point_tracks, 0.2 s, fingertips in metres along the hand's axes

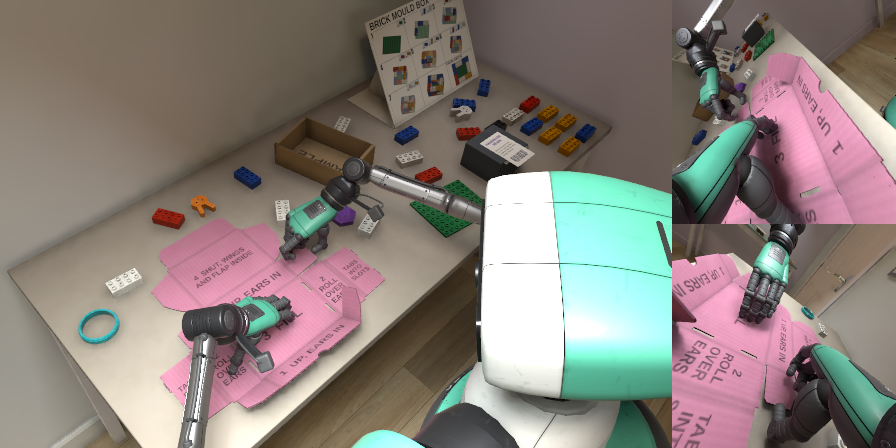R -73 70 1213, -21 74 64, -82 22 -53, 25, tips 16 19 108, 17 74 108, 7 43 74, -10 40 66, -22 39 60. L -140 227 1071, -11 64 76, -62 56 -55, 96, tips 15 29 113, 20 -121 114, 4 -123 113, -13 -122 111, -28 -117 92. Base. Camera 945, 5 -69 -73
0: (311.4, 213.4, 1.137)
1: (309.9, 252.9, 1.225)
2: (292.1, 258.2, 1.201)
3 thumb: (0.016, 0.019, 0.108)
4 index: (0.017, 0.074, 0.108)
5 middle: (0.007, 0.043, 0.074)
6 ring: (-0.010, 0.040, 0.066)
7 little: (-0.022, 0.039, 0.060)
10: (261.7, 309.8, 0.980)
11: (239.4, 364.2, 1.039)
12: (281.7, 323.0, 1.103)
13 thumb: (0.015, 0.029, 0.113)
14 index: (0.020, -0.121, 0.114)
15 middle: (0.004, -0.123, 0.113)
16 ring: (-0.013, -0.122, 0.111)
17 little: (-0.028, -0.117, 0.092)
base: (0.000, 0.000, 0.000)

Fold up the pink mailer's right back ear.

0: (307.8, 210.2, 1.125)
1: (306.7, 250.5, 1.213)
2: (288.3, 255.8, 1.188)
3 thumb: (0.016, 0.018, 0.106)
4 index: (0.017, 0.075, 0.108)
5 middle: (0.007, 0.043, 0.075)
7 little: (-0.021, 0.039, 0.060)
10: (262.2, 314.4, 0.993)
11: (239.3, 369.3, 1.048)
12: (281.3, 329.1, 1.115)
13 thumb: (0.016, 0.021, 0.117)
14 index: (0.021, -0.116, 0.117)
15 middle: (0.004, -0.121, 0.116)
16 ring: (-0.012, -0.122, 0.111)
17 little: (-0.028, -0.118, 0.091)
